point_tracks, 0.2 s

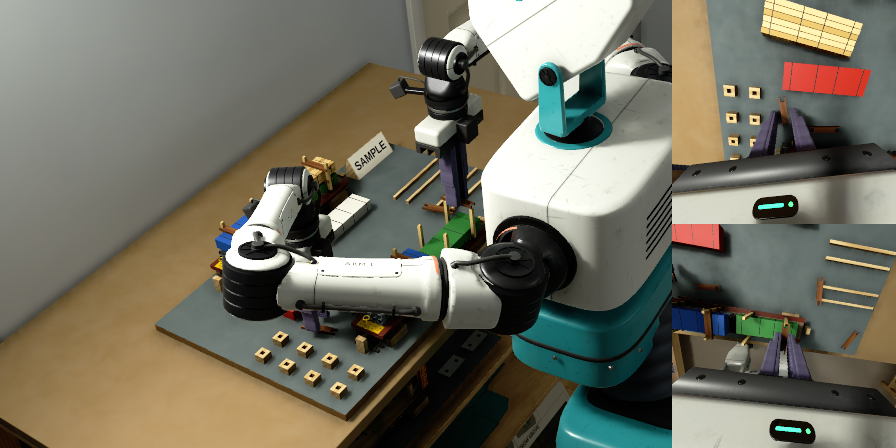R 203 -48 1843, 15 80 58, 61 -54 58, 12. L -31 151 1785, 15 80 59, 42 -59 69, 25. Base. Camera 1203, -15 -80 -58
0: (449.5, 134.0, 1.773)
1: (450.7, 199.4, 1.834)
2: (461.1, 189.4, 1.852)
10: (303.6, 258.7, 1.715)
11: (321.6, 307.2, 1.801)
12: (309.8, 325.0, 1.770)
base: (0.000, 0.000, 0.000)

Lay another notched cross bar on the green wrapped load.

0: (449.6, 134.8, 1.774)
1: (452.7, 198.3, 1.838)
2: (459.3, 191.9, 1.850)
